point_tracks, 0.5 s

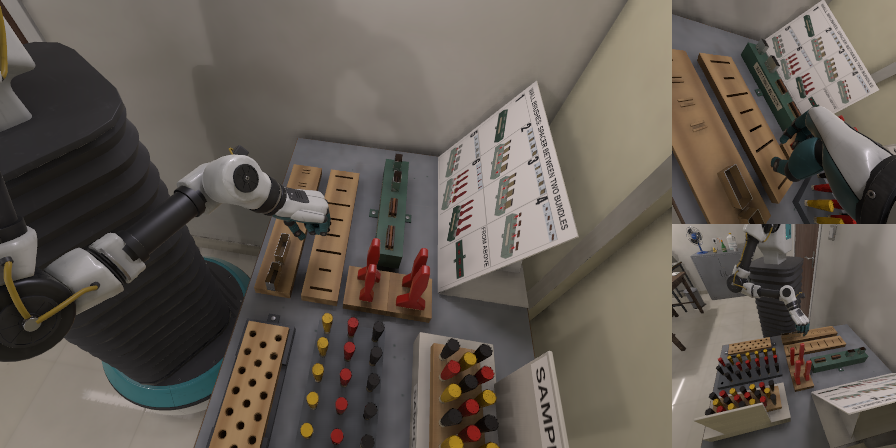R -50 15 751, 9 65 75, 94 -31 16, 14, tips 15 26 124, 16 66 125, 6 43 74, -10 40 66, -21 39 60. Base. Camera 704, 3 -58 -81
0: (301.1, 187.5, 0.660)
1: (302.6, 232.9, 0.748)
2: (318.3, 227.6, 0.753)
3: (0.015, 0.026, 0.124)
4: (0.016, 0.066, 0.125)
5: (0.006, 0.043, 0.074)
6: (-0.010, 0.040, 0.066)
7: (-0.021, 0.039, 0.060)
base: (0.000, 0.000, 0.000)

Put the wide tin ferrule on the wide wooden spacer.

0: (268.6, 221.9, 0.632)
1: (268.4, 258.6, 0.727)
2: (285.4, 259.5, 0.726)
3: (0.016, 0.026, 0.124)
4: (0.015, 0.067, 0.125)
